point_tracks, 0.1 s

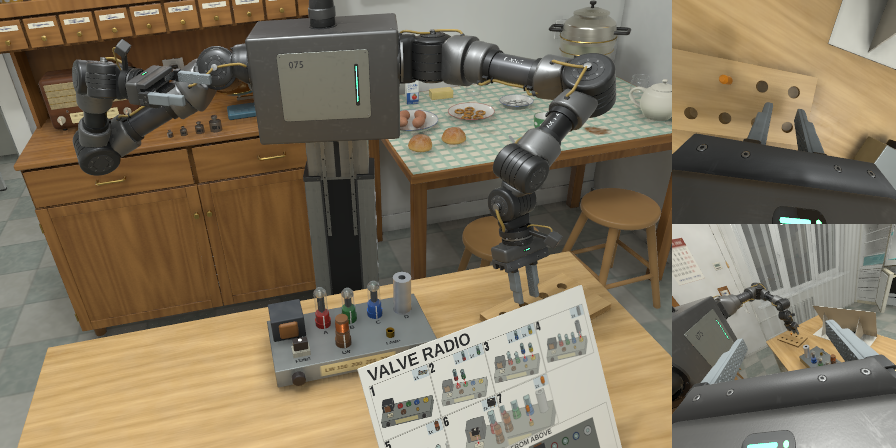R -296 -278 1223, 96 14 -23, -27 55 -79, 110. L 404 149 1258, 22 94 25, -88 30 -36, 32. Base. Camera 912, -7 -85 -53
0: (140.0, 83.2, 1.251)
1: (205.5, 77.4, 1.275)
2: (176.4, 100.4, 1.172)
10: (517.0, 240.3, 1.229)
11: (515.6, 297.4, 1.249)
12: (534.3, 289.1, 1.268)
base: (0.000, 0.000, 0.000)

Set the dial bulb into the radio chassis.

0: (139.7, 83.3, 1.251)
1: (205.2, 77.5, 1.275)
2: (176.2, 100.5, 1.172)
10: (549.1, 241.4, 1.225)
11: (540.5, 295.7, 1.262)
12: (558.2, 287.3, 1.282)
